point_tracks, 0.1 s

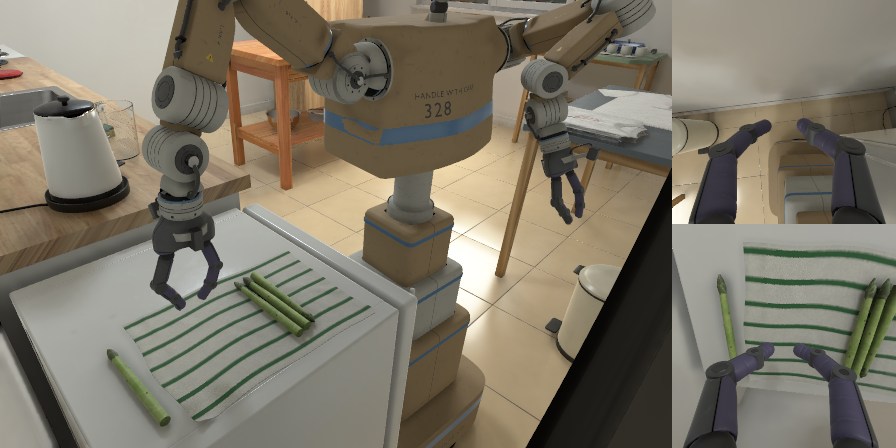R -228 113 702, -6 89 46, 70 -29 66, 22, tips 0 -19 146, 0 19 146. L 525 -22 986, 30 95 10, -77 31 -56, 29, tips 0 23 146, 0 -23 147. Base. Camera 1409, 2 -86 -51
0: (183.1, 227.9, 0.646)
1: (178.1, 300.4, 0.688)
2: (202.1, 289.9, 0.715)
3: (0.000, -0.019, 0.146)
4: (0.000, 0.019, 0.146)
10: (558.4, 160.9, 0.973)
11: (566.6, 216.3, 0.972)
12: (577.2, 209.8, 1.000)
13: (0.000, 0.023, 0.146)
14: (0.000, -0.023, 0.147)
base: (0.000, 0.000, 0.000)

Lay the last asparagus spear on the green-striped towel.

0: (151.8, 237.8, 0.619)
1: (145.4, 313.5, 0.657)
2: (171.7, 302.7, 0.685)
10: (558.4, 161.0, 0.973)
11: (566.6, 216.4, 0.972)
12: (577.2, 209.8, 1.000)
